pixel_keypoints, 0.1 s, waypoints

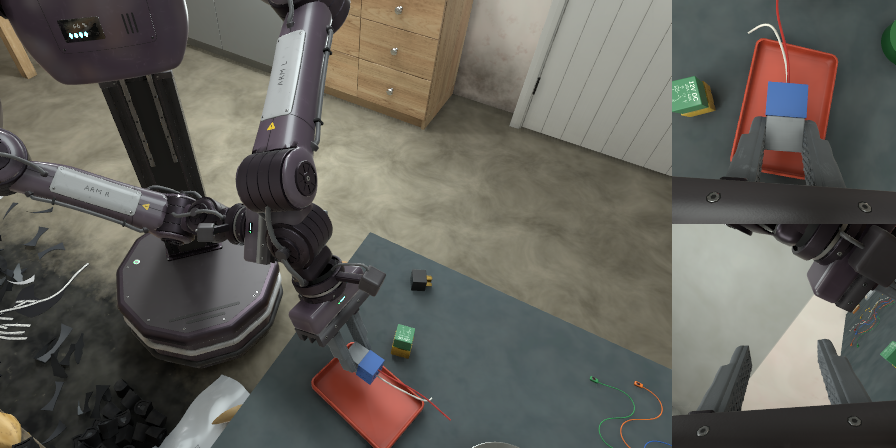R -29 16 734, 89 11 -44, -7 99 10, 52. L 27 185 686, 35 83 44, -60 56 -57, 27. Camera 728, 1 -66 -75

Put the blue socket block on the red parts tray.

R416501500482478501478548501 L487611533513711541522696516
